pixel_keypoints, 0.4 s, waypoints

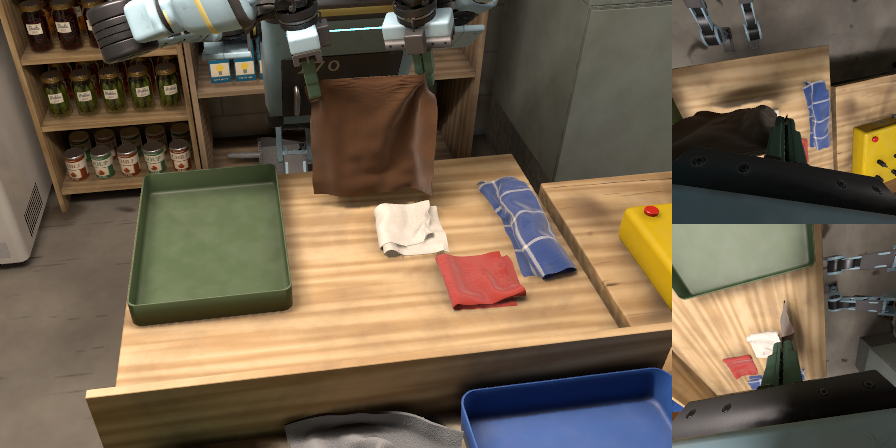R -38 -231 1214, 17 76 62, -14 -61 78, 2. L 158 -255 1238, 22 69 69, 95 2 -32, 2. Base. Camera 832, -1 -78 -62

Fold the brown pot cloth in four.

R463201500478304498475293502 L581190499592280502583283498 B500500500
